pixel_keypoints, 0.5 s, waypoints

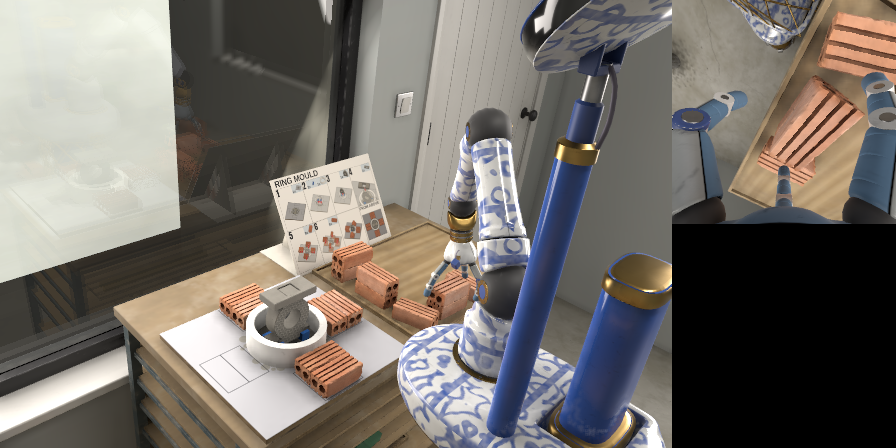R 339 181 1638, 5 94 33, -65 -23 73, 142, tips 0 -54 147, 81 46 141, -81 47 141. Base. Camera 984, 7 -88 -46

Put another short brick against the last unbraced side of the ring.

R623537500643610504601585497t500500500i485492507m513492506
